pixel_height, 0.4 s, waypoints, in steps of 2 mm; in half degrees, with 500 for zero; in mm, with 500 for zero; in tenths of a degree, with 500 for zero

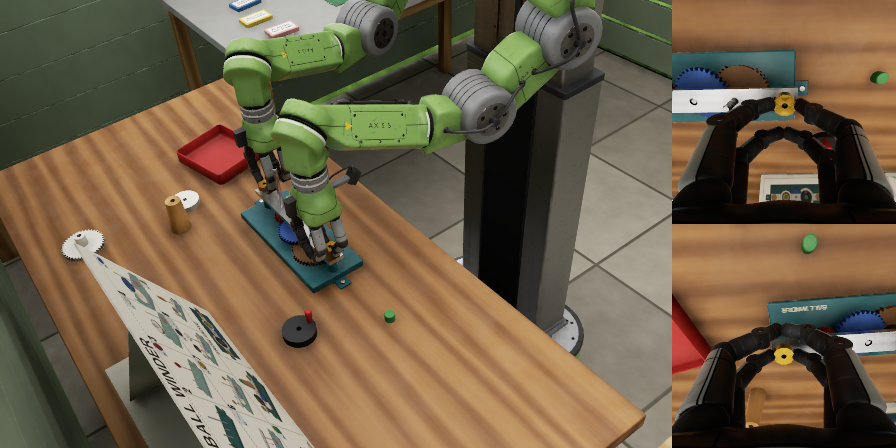R -210 857 1097, 1 100 0, 52 0 -85, 0, tips 18 -8 143, 18 4 141, -18 17 146, -18 -18 146. L -112 856 891, 0 100 0, 52 1 -85, 19, tips 18 18 146, 18 -17 146, -18 -6 142, -18 6 142. Base. Camera 1780, -7 67 74, 100 10 0

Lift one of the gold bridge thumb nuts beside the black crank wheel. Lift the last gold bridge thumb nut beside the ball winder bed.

R264176462499389501500t500502499i500497499m500484493r500516494 L328251462500389500485t500483493i500522490m500511495r500489494 B500500500
